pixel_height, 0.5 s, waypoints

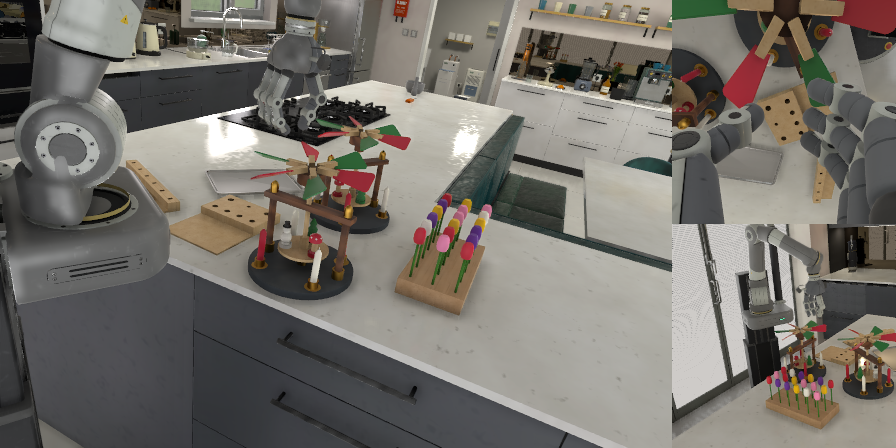R -63 249 1015, 0 100 0, -82 0 -57, 38, tips 0 -32 176, 30 30 178, 0 29 178, -30 30 178. Base. Camera 569, 6 43 90, 99 -14 0

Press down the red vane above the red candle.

R306130311500500500501t500499499i500500500m500501500r500500500 B500500500
